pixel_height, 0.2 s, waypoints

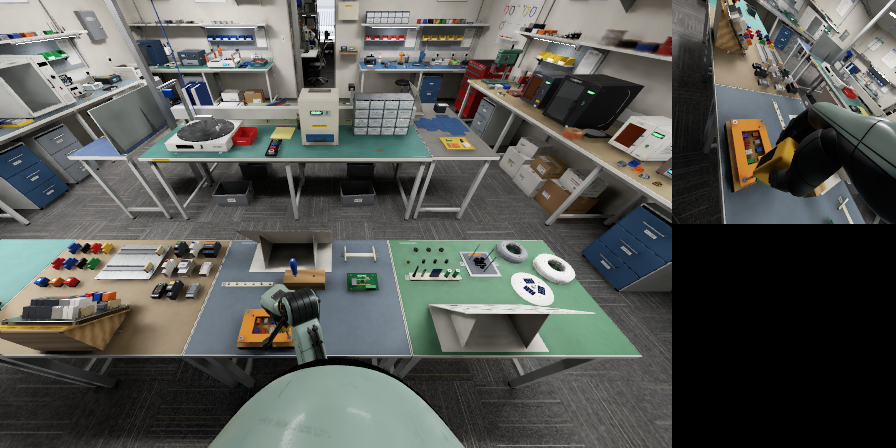R -181 722 299, 1 100 0, -72 0 69, 36, tips 19 26 149, 30 82 150, 9 81 150, -13 52 67. Base. Head 0 45. Camera 983, 0 71 71, 100 0 0

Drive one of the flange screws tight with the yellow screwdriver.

R279316262500500500485t503528493i498485496m499487496r500500500 B500500500 E500500
